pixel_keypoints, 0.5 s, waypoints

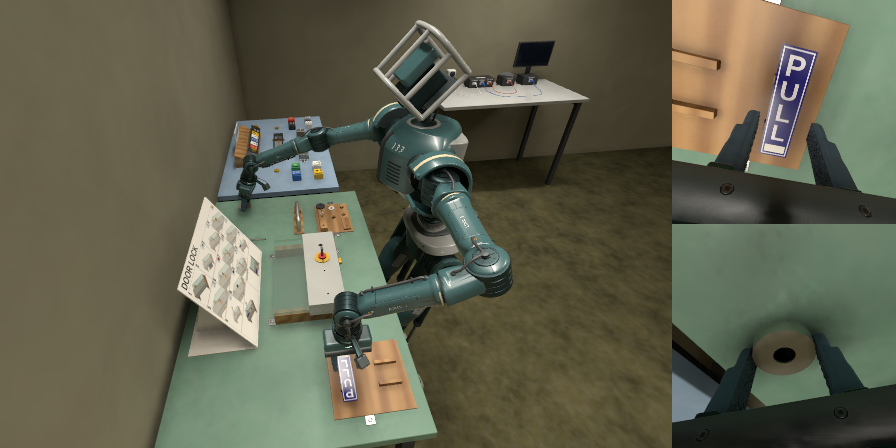R -403 -85 1593, -25 77 58, -8 58 -81, 56. L 27 353 903, 1 80 60, -99 9 -11, 47. Base. Camera 887, -1 -81 -59

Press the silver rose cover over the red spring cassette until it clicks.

R417426446415456446412468451 L510663500
